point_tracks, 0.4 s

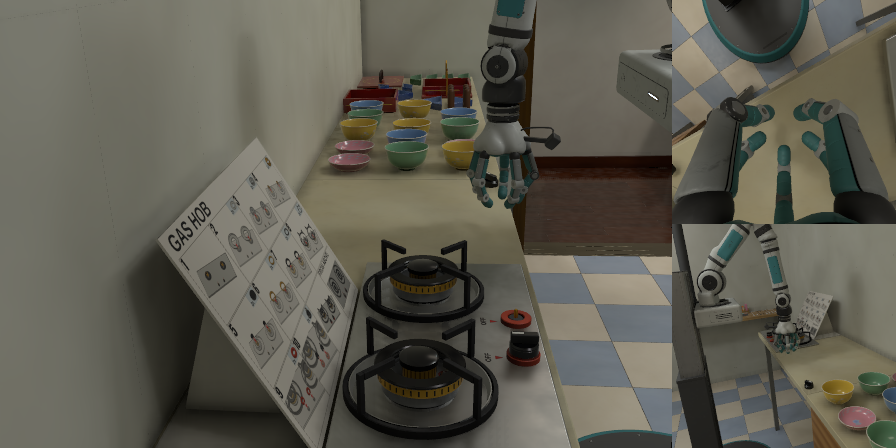R 317 -53 1360, 5 95 32, -100 4 3, 47, tips 0 -32 147, 30 -9 146, 19 26 147, -18 26 146, -30 -10 146. Base. Camera 521, -4 -93 -35
0: (501.2, 134.4, 1.321)
1: (517.0, 195.0, 1.359)
2: (481.9, 196.4, 1.361)
3: (0.000, -0.032, 0.147)
4: (0.030, -0.009, 0.146)
5: (0.019, 0.026, 0.147)
6: (-0.018, 0.026, 0.146)
7: (-0.030, -0.010, 0.146)
base: (0.000, 0.000, 0.000)

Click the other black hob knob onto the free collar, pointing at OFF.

0: (497.5, 123.1, 1.415)
1: (512.2, 179.8, 1.454)
2: (479.3, 181.2, 1.456)
5: (0.018, 0.025, 0.146)
6: (-0.019, 0.025, 0.146)
7: (-0.029, -0.010, 0.146)
